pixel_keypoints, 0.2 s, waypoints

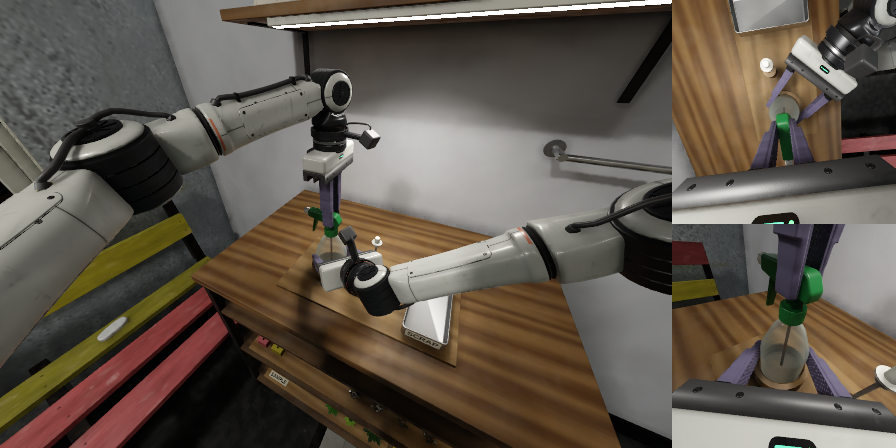R -11 83 596, -29 -8 95, 94 -20 27, 78. L -11 -13 527, 0 81 59, -45 53 -72, 20. Base. Head 10 36. Camera 487, 0 -81 -59

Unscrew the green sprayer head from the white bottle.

R510562500479550502511538498 L493418500492495506496485494 E500500
